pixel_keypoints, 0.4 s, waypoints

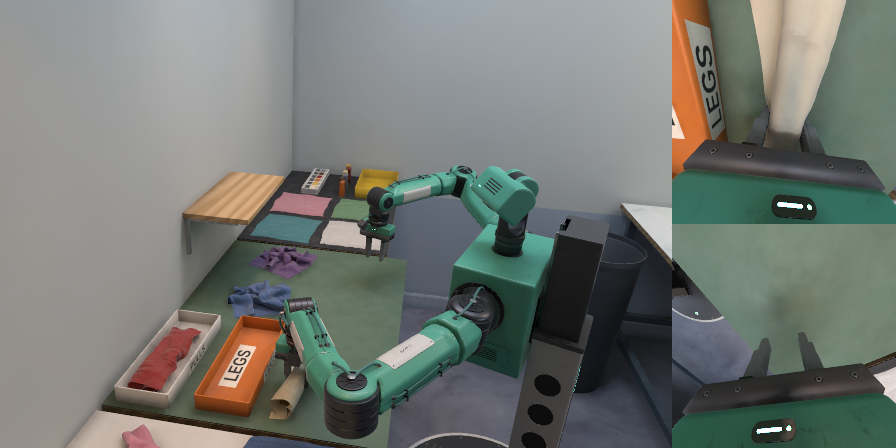R 135 109 1888, -6 92 39, -86 -24 45, 40. L -100 408 1422, -5 92 40, 97 14 -20, 41. Base. Camera 1754, 5 -92 -39

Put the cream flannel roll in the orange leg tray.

R541498500545549500530542500 L463674500471734500452729499 B500500500
